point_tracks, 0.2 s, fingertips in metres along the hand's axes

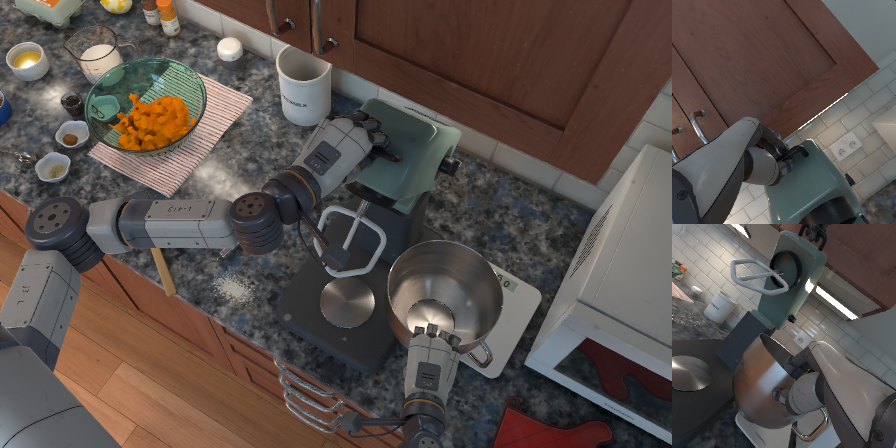R 143 198 1065, 14 -11 98, 15 -98 -13, 2, tips 16 36 124, 20 55 125, 4 50 124, -13 48 122, -28 62 109. L 58 -105 903, 50 -16 85, -45 79 41, 0, tips 15 -42 123, 21 -53 124, 4 -50 123, -12 -56 120, -27 -52 109. Camera 1235, 0 -48 -88
0: (419.9, 365.2, 0.947)
1: (419.7, 347.9, 1.067)
2: (421.9, 335.4, 1.064)
3 thumb: (0.016, 0.036, 0.124)
4 index: (0.020, 0.055, 0.125)
5 middle: (0.004, 0.050, 0.124)
6 ring: (-0.013, 0.048, 0.122)
7 little: (-0.028, 0.062, 0.109)
10: (333.8, 154.3, 0.801)
11: (372.7, 154.8, 0.907)
12: (379.5, 142.9, 0.899)
13 thumb: (0.015, -0.042, 0.123)
14 index: (0.021, -0.053, 0.124)
15 middle: (0.004, -0.050, 0.123)
16 ring: (-0.012, -0.056, 0.120)
17 little: (-0.027, -0.052, 0.109)

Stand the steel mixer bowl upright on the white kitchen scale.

0: (446.0, 357.1, 0.955)
1: (446.9, 340.1, 1.074)
2: (449.9, 328.9, 1.071)
3 thumb: (0.017, 0.063, 0.112)
4 index: (0.020, 0.042, 0.119)
5 middle: (0.005, 0.046, 0.122)
6 ring: (-0.012, 0.047, 0.120)
7 little: (-0.027, 0.061, 0.109)
10: (333.6, 151.9, 0.796)
11: (372.9, 152.2, 0.902)
12: (379.8, 140.1, 0.894)
13 thumb: (0.016, -0.062, 0.115)
14 index: (0.020, -0.047, 0.121)
15 middle: (0.004, -0.049, 0.123)
17 little: (-0.027, -0.053, 0.108)
